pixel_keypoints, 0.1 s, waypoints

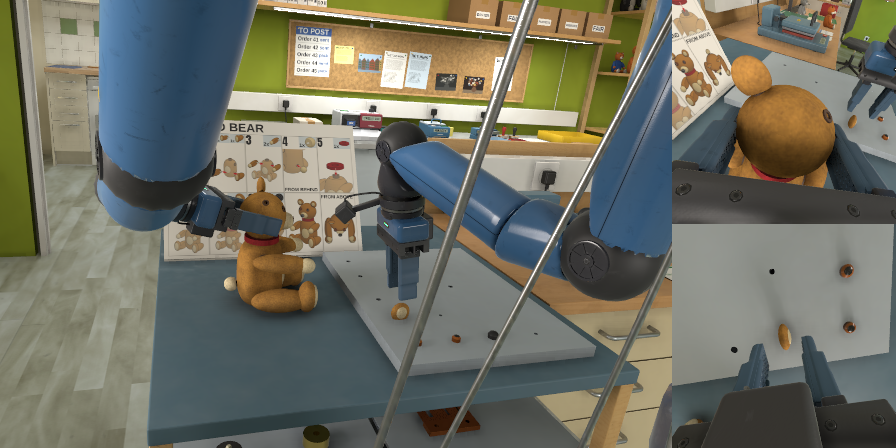R 105 98 833, 4 94 35, 28 32 -91, 36. L -123 -10 864, 80 20 57, 50 30 -81, 81. Base. Camera 417, 8 -95 -31

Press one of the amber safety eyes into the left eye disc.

R564495504558588503571610504 L357466501437502505415478496 B500500500
